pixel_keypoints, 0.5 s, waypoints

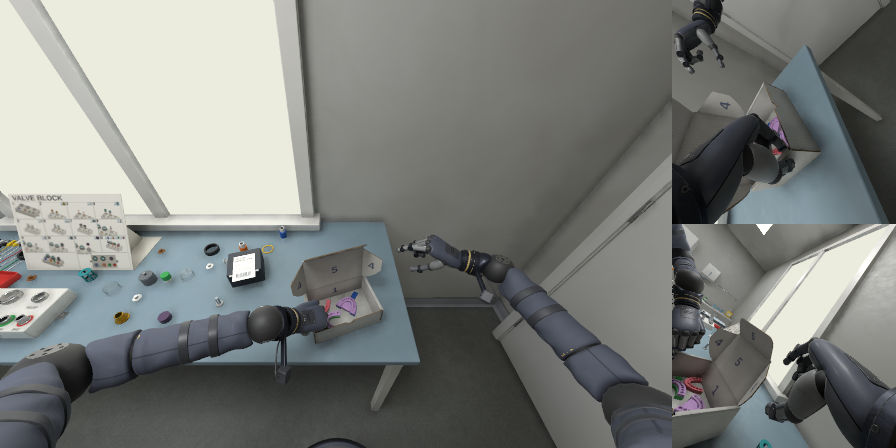R 210 104 657, -72 29 63, -59 -74 -32, 43, tips 15 7 124, 15 87 126, 6 43 74, -10 40 66, -21 39 60. L -65 299 654, -11 50 86, -95 20 -23, 0, tips 16 -37 124, 16 -56 126, 7 -45 63, -10 -42 56, -22 -41 51. Base. Camera 721, 0 -76 -65

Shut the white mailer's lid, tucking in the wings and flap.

R612538500576563502564538498t500500500i500500500m500500500r500500500l500500500 L455634523458643525464643518t501485494i502516494m500500500r500500500l500500500 B500500500
